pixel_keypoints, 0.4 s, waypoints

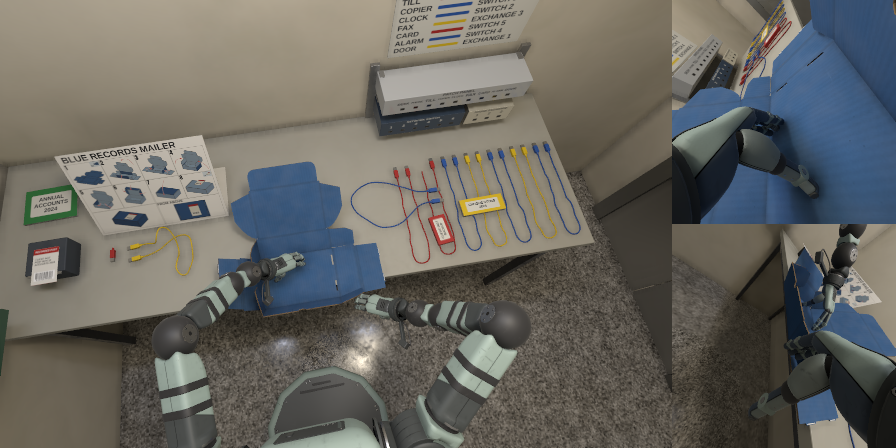R 110 266 1185, -8 32 94, -93 -36 5, 81, tips 13 -11 103, 17 89 104, 3 89 105, -10 90 102. L -148 152 1250, 4 32 95, -82 55 -15, 81, tips 13 12 102, 18 -89 104, 4 -89 105, -10 -90 102. Base. Camera 2084, 0 -35 -94

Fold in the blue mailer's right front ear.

R533592512541610511512592511t500500500i500500500m500500501r500501500 L448557511440584508466559510t499503499i500501500m499499502r500500500 B500500500
